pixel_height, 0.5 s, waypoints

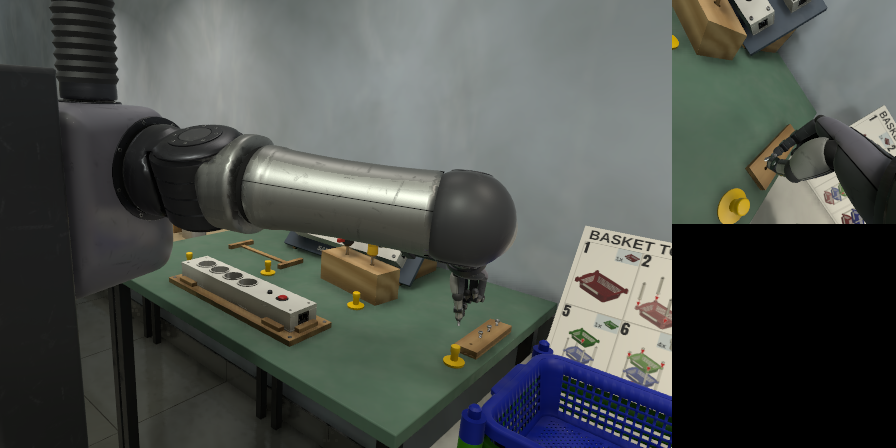R 241 361 797, 0 100 0, 54 0 84, 0, tips 13 29 104, 13 47 106, 5 37 60, -9 34 53. Base. Camera 433, 1 26 97, 100 -5 0

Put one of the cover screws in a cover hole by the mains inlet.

R408293094501428501499t501504499i501496499m500500500r500500500 B500500500
